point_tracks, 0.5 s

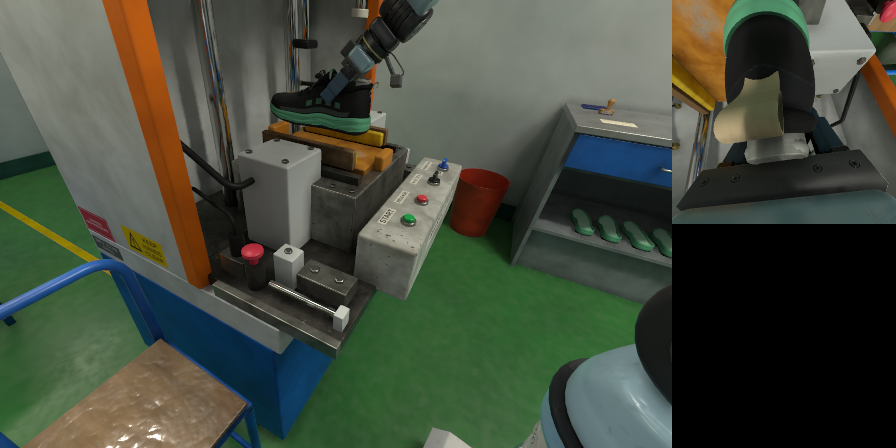R -9 -317 733, -67 49 56, -29 52 -80, 62. Camera 1173, 5 -83 -55
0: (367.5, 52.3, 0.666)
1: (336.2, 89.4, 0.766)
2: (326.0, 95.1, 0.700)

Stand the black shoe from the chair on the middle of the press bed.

0: (365.5, 72.3, 0.768)
1: (342.3, 103.4, 0.873)
2: (330.6, 108.1, 0.819)
